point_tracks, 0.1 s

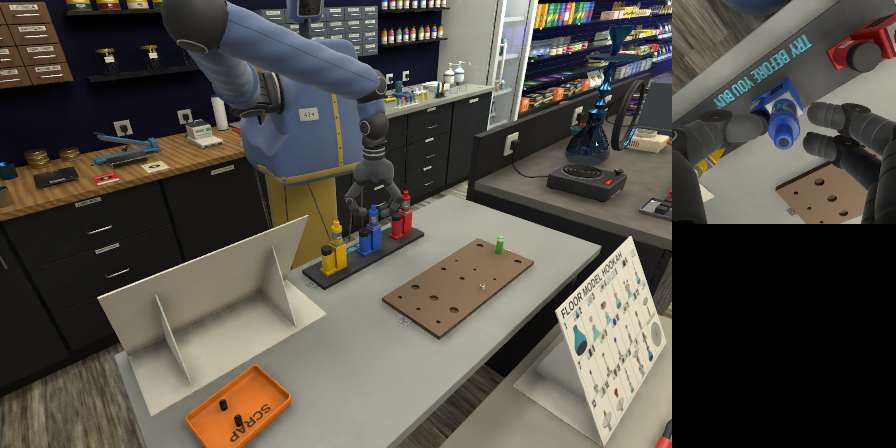R 111 -29 1097, 4 87 48, 100 -5 0, 36, tips 0 -30 158, 15 29 160, -15 29 160. Base. Camera 640, -5 -88 -48
0: (372.7, 175.4, 1.039)
1: (363.0, 213.8, 1.097)
2: (382.0, 212.8, 1.097)
3: (0.000, -0.030, 0.158)
4: (0.015, 0.029, 0.160)
5: (-0.015, 0.029, 0.160)
base: (0.000, 0.000, 0.000)

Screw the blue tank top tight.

0: (372.3, 174.7, 1.039)
1: (363.8, 213.4, 1.095)
2: (381.1, 212.2, 1.096)
3: (0.000, -0.029, 0.158)
4: (0.015, 0.028, 0.160)
5: (-0.015, 0.027, 0.160)
